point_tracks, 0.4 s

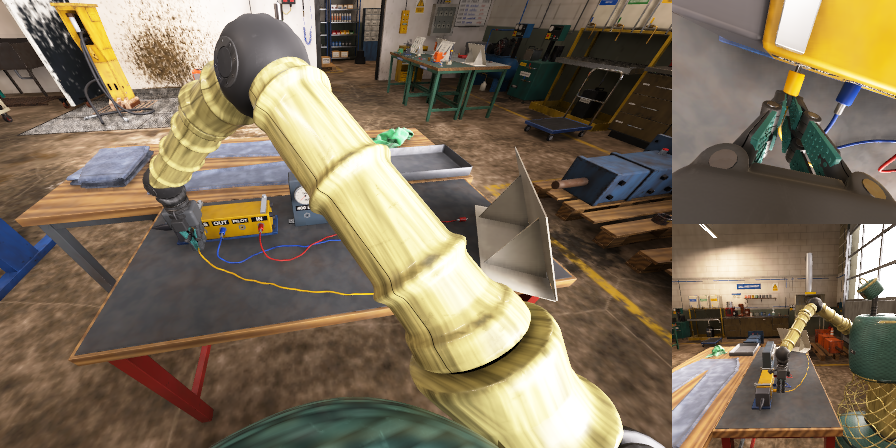R -444 55 790, -1 71 70, 99 -11 13, 7. Base. Head -20 41. Camera 616, 0 -76 -65
0: (181.6, 212.5, 0.705)
1: (193.0, 240.6, 0.788)
2: (201.9, 239.6, 0.791)
base: (0.000, 0.000, 0.000)
head: (-0.346, 0.708)

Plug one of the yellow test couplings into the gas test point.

0: (182.4, 211.2, 0.710)
1: (194.9, 239.0, 0.794)
2: (201.4, 238.3, 0.796)
